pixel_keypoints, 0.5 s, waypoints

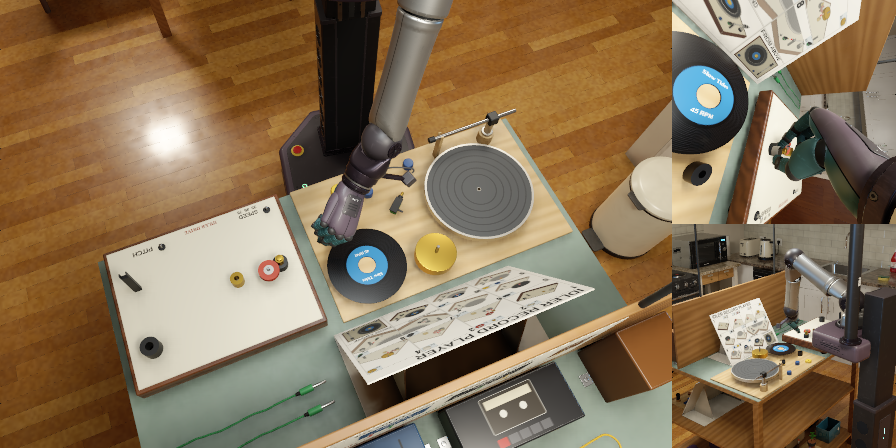R -28 21 1122, -58 32 74, -4 90 -42, 5, tips 15 31 124, 16 57 125, 7 45 63, -10 42 56, -22 42 51. Base. Camera 1161, 0 -42 -91

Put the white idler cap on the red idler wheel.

R466531464435546469433559471t502510497i502490497m500500500r500500500l500500500 B500500500
